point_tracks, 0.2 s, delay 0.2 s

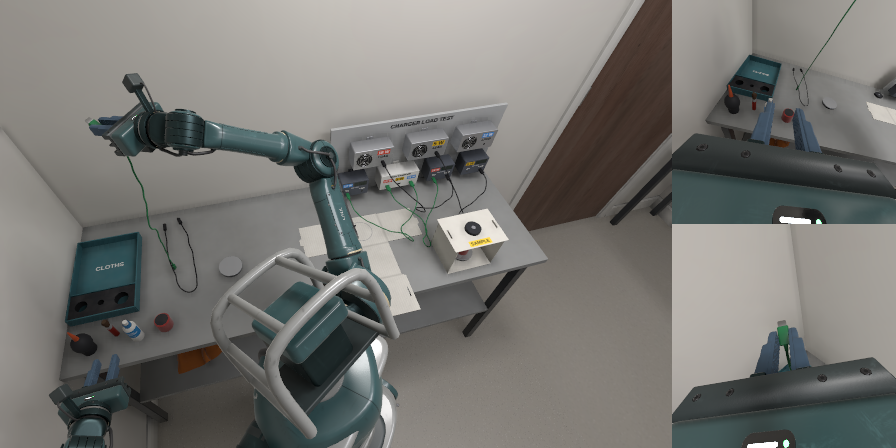R -460 -192 744, -92 -13 36, 33 -74 58, 15. L -508 309 836, -30 -47 83, 95 -23 21, 27. Base. Camera 1139, 3 -61 -79
0: (146.4, 127.9, 0.701)
1: (94.8, 130.7, 0.734)
2: (107.0, 120.3, 0.754)
10: (92.1, 410.6, 0.736)
11: (116.3, 359.5, 0.841)
12: (93.4, 366.1, 0.831)
base: (0.000, 0.000, 0.000)

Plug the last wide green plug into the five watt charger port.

0: (140.7, 111.8, 0.675)
1: (87.9, 110.0, 0.708)
2: (95.5, 104.0, 0.719)
10: (92.1, 410.6, 0.736)
11: (116.3, 359.5, 0.840)
12: (93.4, 366.0, 0.831)
